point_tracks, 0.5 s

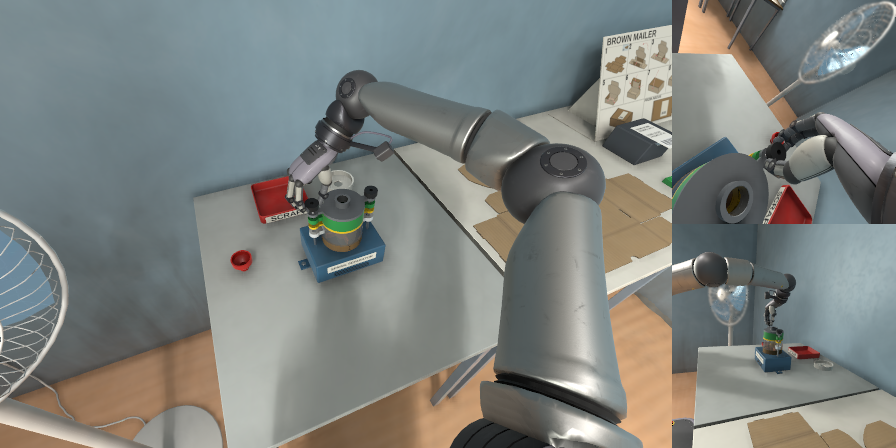R -44 -37 579, -1 68 74, -87 36 -34, 19, tips 13 23 104, 20 55 105, 5 54 105, -8 36 46. Base. Head -22 48. Camera 582, 0 -67 -74
0: (306.8, 146.5, 0.490)
1: (320.2, 199.0, 0.585)
2: (301.1, 206.3, 0.572)
3: (0.013, 0.023, 0.104)
4: (0.020, 0.055, 0.105)
5: (0.005, 0.054, 0.105)
6: (-0.008, 0.036, 0.046)
base: (0.000, 0.000, 0.000)
head: (-0.390, 0.832)

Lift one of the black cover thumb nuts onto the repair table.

0: (305.6, 141.2, 0.473)
1: (316.2, 197.3, 0.566)
2: (304.0, 202.0, 0.558)
3: (0.013, 0.041, 0.098)
4: (0.019, 0.045, 0.102)
5: (0.005, 0.044, 0.101)
head: (-0.388, 0.832)
